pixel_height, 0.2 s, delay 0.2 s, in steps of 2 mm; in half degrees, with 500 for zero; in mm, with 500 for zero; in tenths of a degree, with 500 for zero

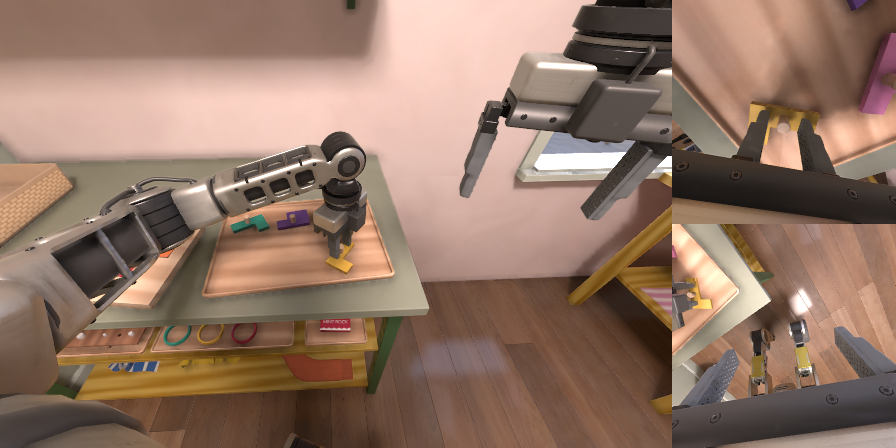R 204 158 219, 0 100 0, 95 0 -32, 110. L 10 399 365, 0 100 0, 58 0 81, 34. Base. Camera 1251, 0 68 74, 100 0 0

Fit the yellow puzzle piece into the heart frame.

R528193547 L340245426500500500476
